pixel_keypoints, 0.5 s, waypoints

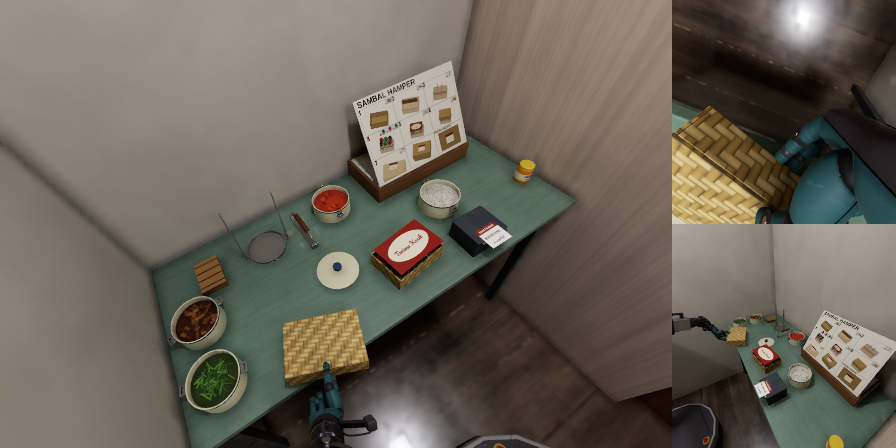R -18 363 727, -16 -61 77, 12 76 63, 43, tips 15 16 122, 23 74 123, 6 74 122, -8 28 65, -17 31 57. Base. Camera 847, -11 -62 -77

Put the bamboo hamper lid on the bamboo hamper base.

R480779505503697508501712493t503536488i498481496m500482494r500500499l501500501 B500500500
